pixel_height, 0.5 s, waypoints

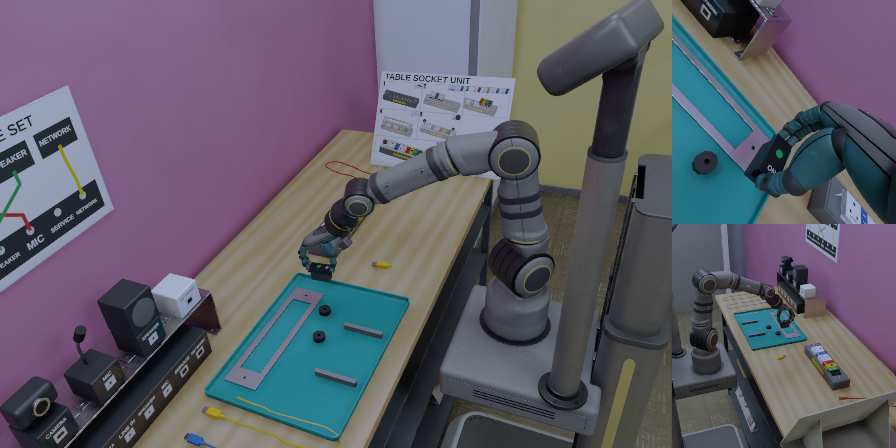R -113 794 1018, 0 100 -1, -94 1 35, 44, tips 13 11 105, 18 67 105, 3 68 105. Base. Camera 900, -5 56 83, 100 10 0

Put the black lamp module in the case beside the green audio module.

R327216104500509500485t501520497i500488498m500494499 B500500500
